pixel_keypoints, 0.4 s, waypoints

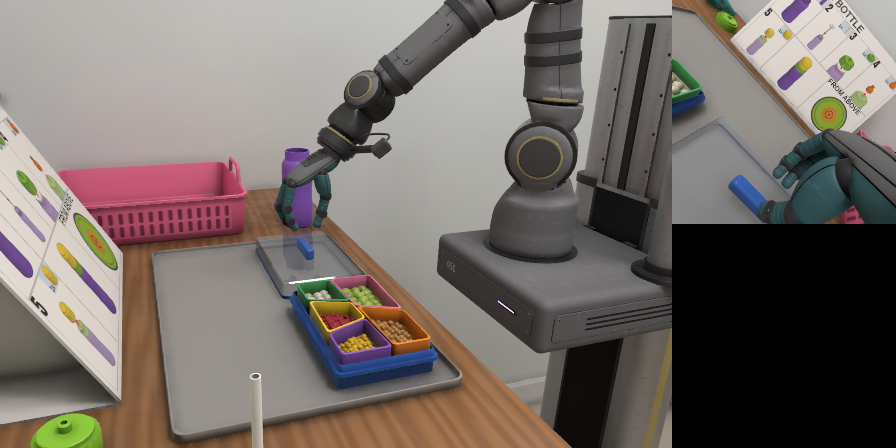R -47 -3 891, -2 95 32, -95 9 -31, 24, tips 12 21 104, 18 58 105, 3 58 105. Base. Camera 368, 2 -95 -32

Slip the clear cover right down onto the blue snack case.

R469418512483526513453531512t500500500i500500500m500500500 B500500500
